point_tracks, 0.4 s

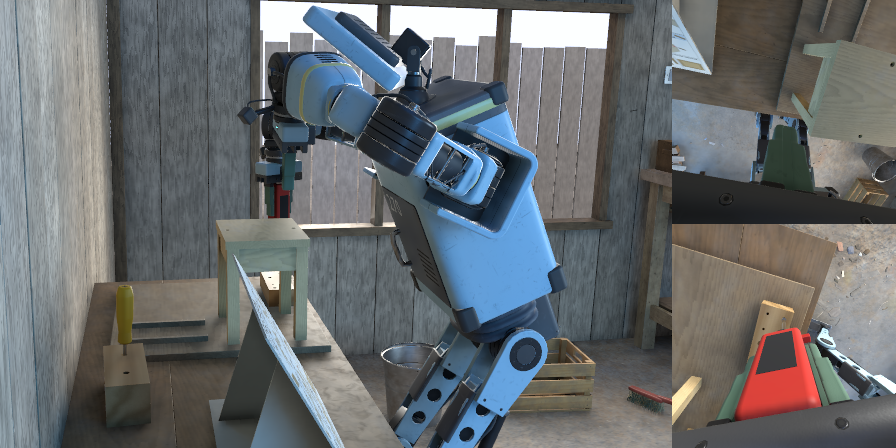R -141 -35 2037, -2 98 22, 75 -13 65, 42. L -90 -76 1532, -6 94 35, -22 -35 91, 0. Base. Camera 1405, 2 -98 -21
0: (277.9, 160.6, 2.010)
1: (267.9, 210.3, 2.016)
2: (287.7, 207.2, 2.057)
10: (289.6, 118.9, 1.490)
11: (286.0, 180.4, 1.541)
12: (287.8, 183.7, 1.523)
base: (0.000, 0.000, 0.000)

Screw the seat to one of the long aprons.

0: (277.7, 154.3, 2.007)
1: (269.8, 203.7, 2.017)
2: (285.8, 201.3, 2.050)
10: (289.3, 119.0, 1.490)
11: (285.8, 180.4, 1.541)
12: (287.6, 183.7, 1.523)
